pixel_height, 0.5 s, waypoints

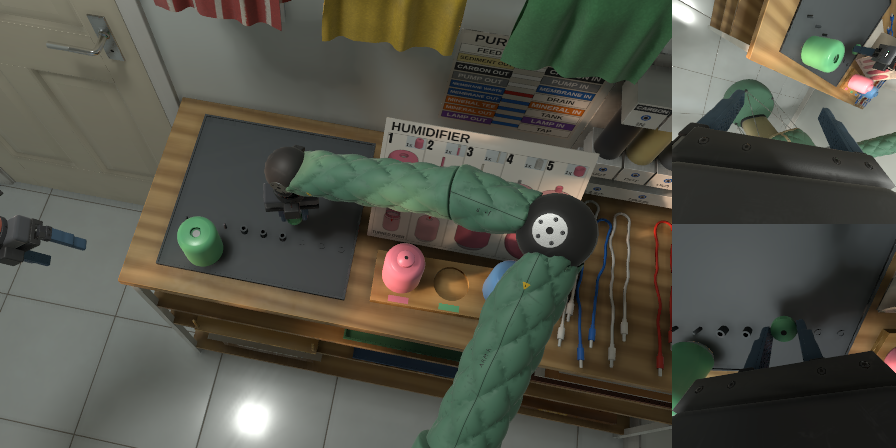R -90 1258 562, 0 100 0, 100 0 7, 34. L -519 1113 420, 58 82 4, 81 -58 6, 104. Base. Camera 1330, 0 92 39, 100 0 0

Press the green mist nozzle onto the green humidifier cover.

R245213137500500500466 L060251217 B500500500
